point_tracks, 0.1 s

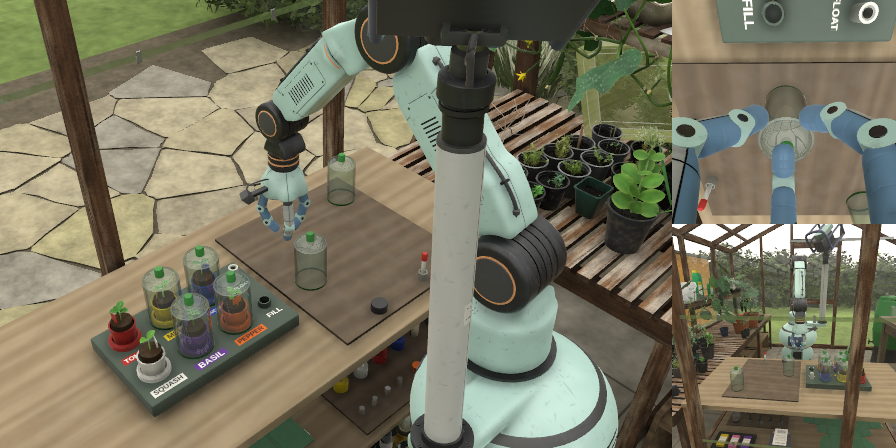R -102 7 1453, -2 80 60, -22 -58 78, 27, tips 0 -21 147, 18 11 146, -19 10 146. Base. Camera 1076, 1 -80 -60
0: (283.1, 176.6, 1.381)
1: (286.5, 233.4, 1.434)
2: (282.7, 219.8, 1.471)
3: (0.000, -0.021, 0.147)
4: (0.018, 0.011, 0.146)
5: (-0.019, 0.010, 0.146)
base: (0.000, 0.000, 0.000)

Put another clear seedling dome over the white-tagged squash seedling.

0: (297.2, 172.7, 1.408)
1: (300.3, 228.5, 1.462)
2: (296.2, 215.1, 1.498)
3: (0.000, -0.021, 0.146)
4: (0.018, 0.010, 0.147)
5: (-0.018, 0.011, 0.147)
